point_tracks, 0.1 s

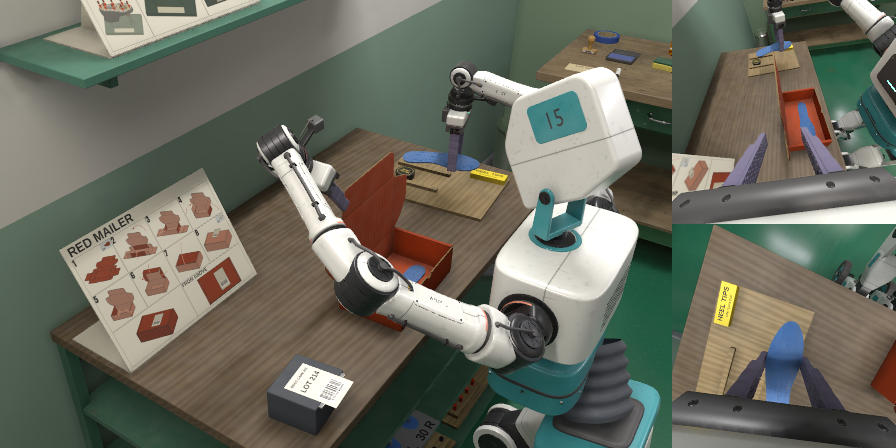R 335 -177 2030, 0 84 55, -33 52 -79, 61. L -15 -51 1505, 34 34 88, 85 29 -44, 62. Base. Camera 1106, 0 -84 -55
0: (457.5, 121.6, 1.965)
1: (456.1, 154.1, 2.062)
2: (450.4, 166.9, 1.998)
10: (306.2, 175.8, 1.400)
11: (344.5, 203.9, 1.487)
12: (311.5, 193.3, 1.523)
base: (0.000, 0.000, 0.000)

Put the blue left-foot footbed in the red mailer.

0: (462.2, 121.8, 1.948)
1: (457.4, 154.3, 2.046)
2: (458.4, 167.7, 1.980)
10: (306.2, 175.9, 1.400)
11: (344.5, 204.0, 1.487)
12: (311.5, 193.3, 1.523)
